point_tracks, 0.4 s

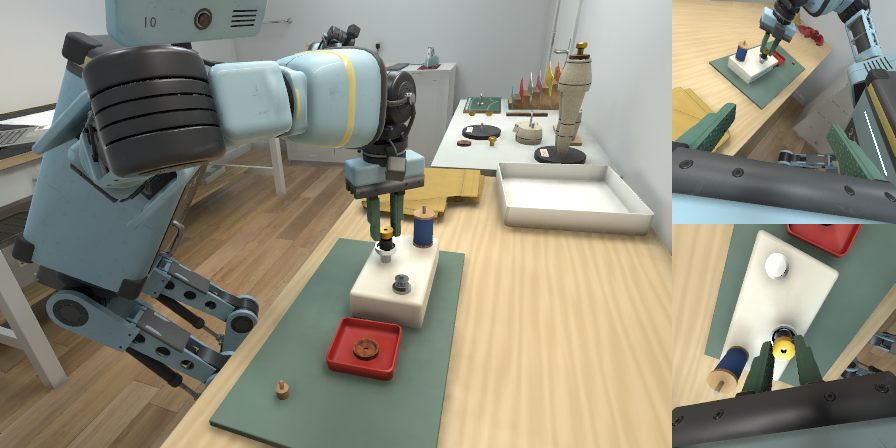R 80 10 637, 7 89 45, -95 20 -24, 25. L 0 -314 925, -3 80 -60, -97 -17 -17, 110. Camera 420, -6 -89 -45
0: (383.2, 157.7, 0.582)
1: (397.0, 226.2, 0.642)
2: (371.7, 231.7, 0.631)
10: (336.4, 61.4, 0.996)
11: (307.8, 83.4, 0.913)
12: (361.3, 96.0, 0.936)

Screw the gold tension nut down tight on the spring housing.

0: (383.6, 157.9, 0.581)
1: (394.2, 231.7, 0.626)
2: (375.0, 226.6, 0.646)
10: (336.4, 61.2, 0.996)
11: (307.7, 83.2, 0.913)
12: (361.3, 95.7, 0.935)
